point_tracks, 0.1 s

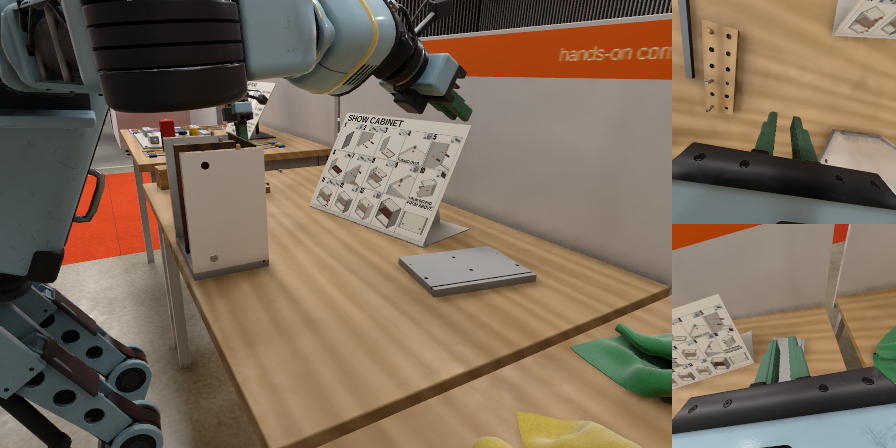R 187 -173 665, 72 32 62, 56 28 -78, 14. L -267 -222 1251, 10 98 20, 47 12 -87, 20. Base. Camera 1139, 1 -94 -33
0: (409.2, 68.3, 0.590)
1: (448.4, 109.7, 0.678)
2: (465.4, 111.3, 0.652)
10: (236.7, 103.5, 1.227)
11: (244.8, 146.0, 1.233)
12: (240.8, 146.4, 1.268)
base: (0.000, 0.000, 0.000)

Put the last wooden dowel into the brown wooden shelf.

0: (409.2, 68.7, 0.591)
1: (448.4, 110.0, 0.678)
2: (465.4, 111.6, 0.652)
10: (243.6, 113.1, 1.280)
11: (251.5, 153.9, 1.290)
12: (247.5, 153.6, 1.325)
